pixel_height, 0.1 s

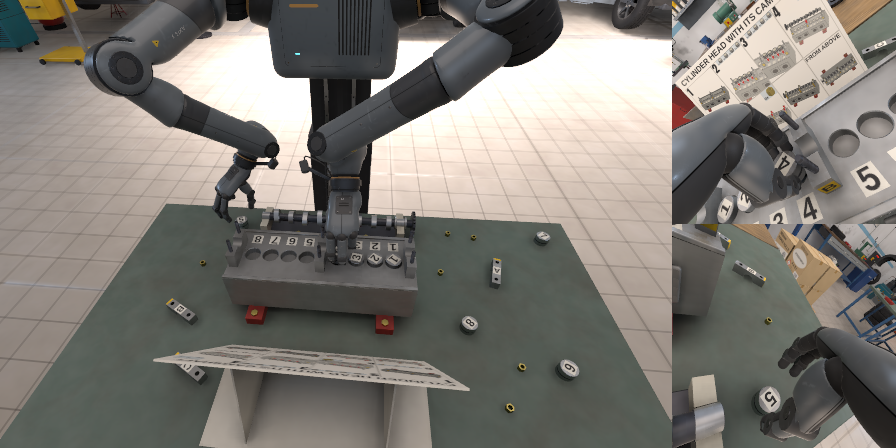R -294 647 734, 1 100 0, -77 0 -64, 60, tips 17 9 123, 27 85 125, 6 85 125, -13 40 67. L -6 557 497, 0 100 0, 3 0 100, 28, tips 17 -25 123, 26 -70 125, 6 -70 124, -14 -43 56. Base. Camera 704, -1 69 72, 100 2 0

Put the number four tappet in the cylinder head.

R238210057500500500501t500500500i500500500m500500500r500500500 L336251139500500500485t501488497i500506499m500506498r500500500 B500500500
